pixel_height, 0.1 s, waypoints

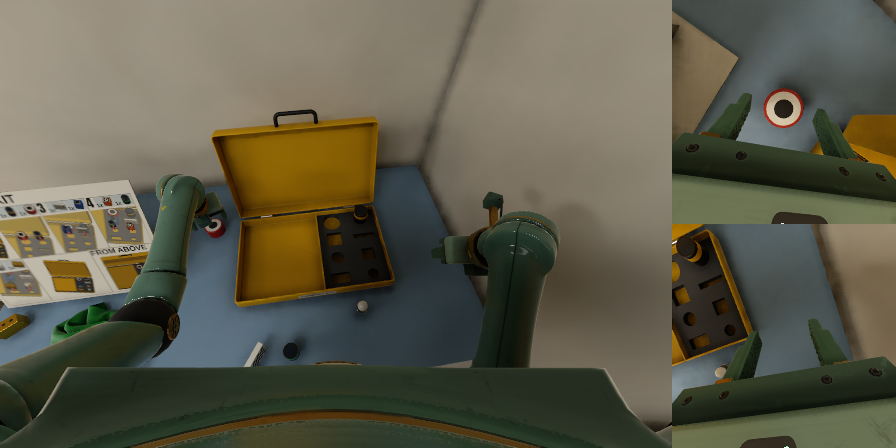R 253 491 255, 0 91 41, 100 -1 1, 59. L -378 618 430, -18 94 29, 86 1 51, 77. Base. Head 0 56. Camera 676, 0 83 56, 100 0 0

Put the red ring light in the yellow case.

R451252185 L210222044501501500500 B500500500 E499500
